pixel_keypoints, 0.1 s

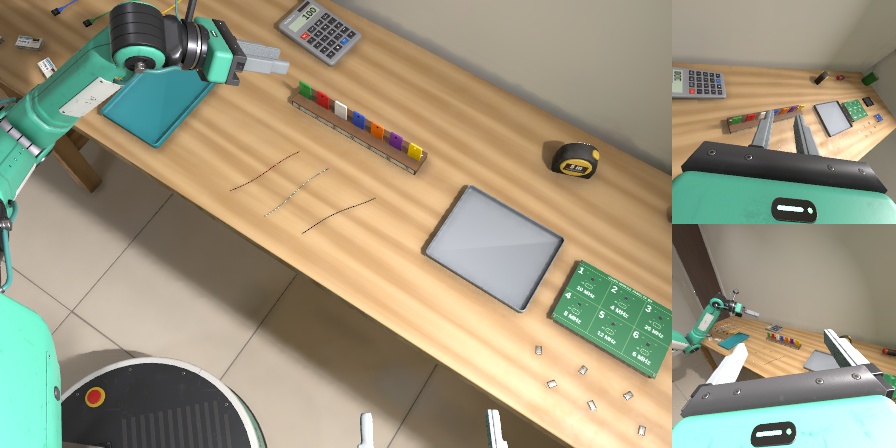R 90 195 578, -1 -89 46, 100 -5 -7, 110. L -93 -252 919, 83 0 55, 41 67 -62, 29. Camera 975, 0 -39 -92

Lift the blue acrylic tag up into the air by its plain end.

R603919500525801500659795500 L385261504459285521444261516
